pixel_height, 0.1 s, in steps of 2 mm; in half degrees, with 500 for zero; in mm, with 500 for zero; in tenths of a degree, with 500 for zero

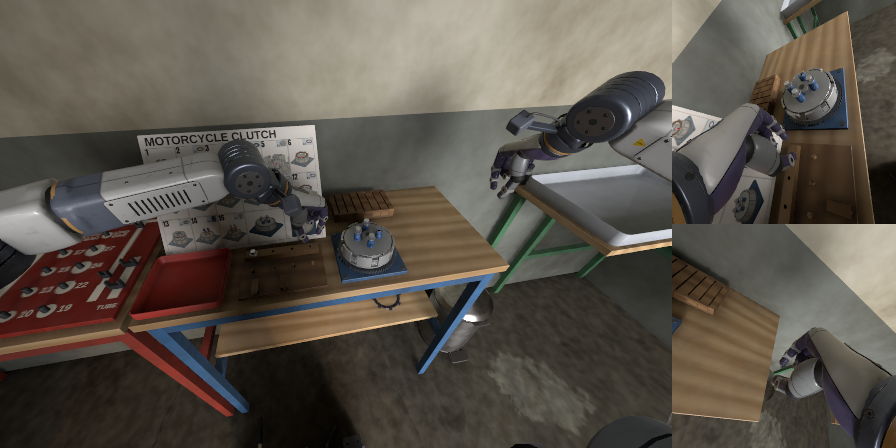R 368 285 453, 0 100 0, 3 0 100, 10, tips 15 29 124, 15 64 125, 6 44 74, -10 40 66, -21 39 60. L -56 371 396, 1 100 0, -74 1 -67, 12, tips 15 -28 124, 15 -66 126, 6 -44 74, -10 -40 66, -21 -39 60. Base. Camera 1308, 0 65 76, 100 0 0

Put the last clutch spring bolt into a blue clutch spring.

R497187512500500500499t500500500i500500500m500500500r500500500l500500500 L295234466500470500499t500500500i500500500m500500500r500500500l501499499
